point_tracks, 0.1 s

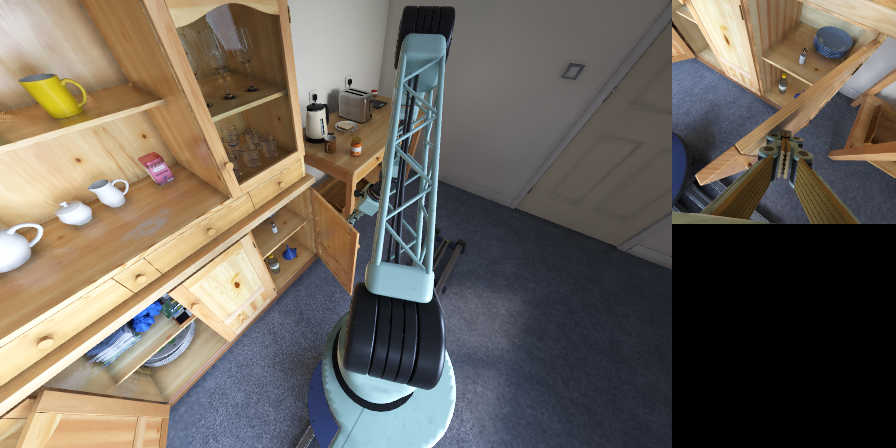R 67 -11 1181, -46 51 73, 21 -74 64, 0. Camera 1584, 0 -67 -74
0: (359.8, 208.3, 1.093)
1: (347.3, 222.3, 1.175)
2: (348.0, 219.6, 1.188)

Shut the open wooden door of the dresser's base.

0: (351.0, 212.9, 1.072)
1: (339.0, 226.6, 1.155)
2: (339.9, 223.8, 1.168)
